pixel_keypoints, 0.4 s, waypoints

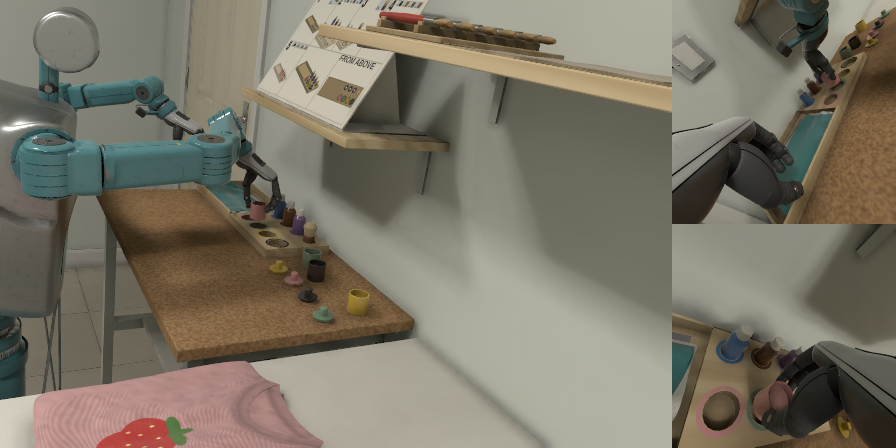R -198 -49 1590, -15 94 31, 98 17 -6, 35, tips 15 21 125, 21 70 126, 4 70 125. L -414 -188 1764, 3 95 32, -100 2 3, 23, tips 15 -28 124, 21 -65 125, 4 -66 125. Base. Camera 563, 15 -94 -32

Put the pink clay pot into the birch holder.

R420401529409464528423468529t501516496i499489498m500495499 L351337500346400500364400500t500500500i500500500m500499500 B500500500
